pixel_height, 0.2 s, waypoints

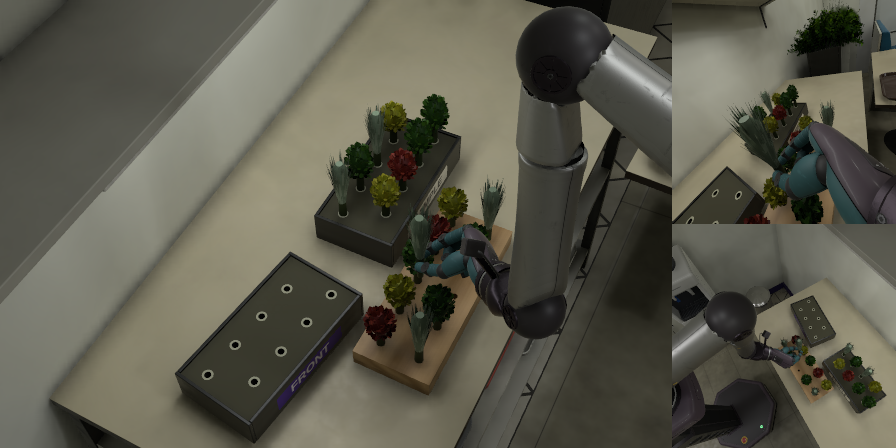R 69 1082 792, -75 60 27, 34 0 94, 2, tips 15 33 124, 16 56 126, 6 44 66, -9 41 59, -20 38 54. Base. Camera 1257, -5 78 62, 100 6 0

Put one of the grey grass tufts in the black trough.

R356277176500472500498t501507499i501491497m500500501r500499500l501500500 B500500500
